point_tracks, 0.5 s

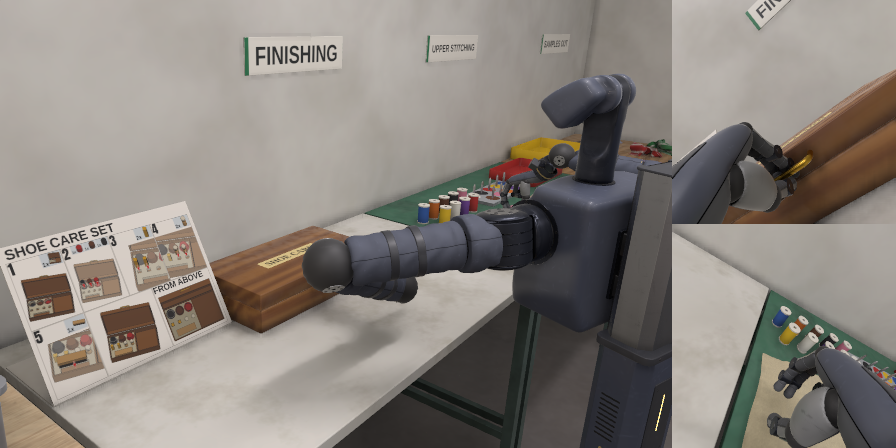R 548 -51 1862, -15 93 34, -61 -35 71, 25, tips 15 27 124, 24 67 125, 6 67 125, -10 40 66, -22 39 59. L -15 133 1470, -60 45 66, 49 86 -15, 0, tips 15 -41 124, 25 -52 126, 5 -49 123, -10 -43 56, -22 -42 51. Base. Camera 680, 3 -94 -33
0: (521.3, 169.5, 1.821)
1: (517.4, 209.0, 1.846)
2: (505.6, 204.2, 1.877)
3: (0.015, 0.027, 0.124)
4: (0.024, 0.067, 0.125)
5: (0.006, 0.067, 0.125)
6: (-0.010, 0.040, 0.066)
7: (-0.022, 0.039, 0.059)
10: (359.5, 256.7, 1.391)
11: (331.0, 280.6, 1.469)
12: (327.0, 273.5, 1.471)
13: (0.015, -0.041, 0.124)
14: (0.025, -0.052, 0.126)
15: (0.005, -0.049, 0.123)
16: (-0.010, -0.043, 0.056)
17: (-0.022, -0.042, 0.051)
base: (0.000, 0.000, 0.000)

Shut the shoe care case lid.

0: (521.3, 169.5, 1.822)
1: (517.4, 209.0, 1.846)
2: (505.6, 204.2, 1.878)
3: (0.015, 0.027, 0.125)
5: (0.007, 0.067, 0.126)
7: (-0.021, 0.039, 0.059)
10: (360.9, 255.9, 1.387)
11: (334.5, 284.0, 1.463)
12: (326.0, 268.9, 1.470)
13: (0.015, -0.028, 0.124)
14: (0.025, -0.067, 0.126)
15: (0.006, -0.065, 0.125)
16: (-0.010, -0.040, 0.061)
17: (-0.021, -0.039, 0.055)
base: (0.000, 0.000, -0.001)
